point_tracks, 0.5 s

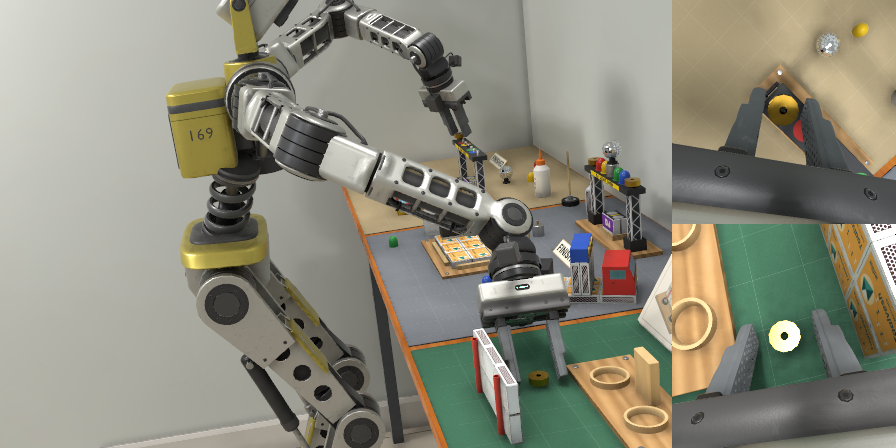R 255 187 1087, 11 89 -44, -99 14 3, 47. L 282 -215 1970, 42 78 47, 61 15 -78, 32. Base. Camera 542, -14 -95 -29
0: (517.3, 283.5, 1.141)
1: (563.4, 367.5, 1.086)
2: (510.1, 374.5, 1.088)
10: (439.6, 84.0, 1.913)
11: (466.6, 129.6, 1.950)
12: (450.3, 128.2, 1.990)
base: (0.000, 0.000, 0.000)

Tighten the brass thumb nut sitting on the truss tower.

0: (517.4, 283.8, 1.140)
1: (563.5, 367.8, 1.086)
2: (510.2, 374.8, 1.088)
10: (450.5, 78.2, 1.928)
11: (468.0, 129.5, 1.953)
12: (448.3, 129.4, 1.985)
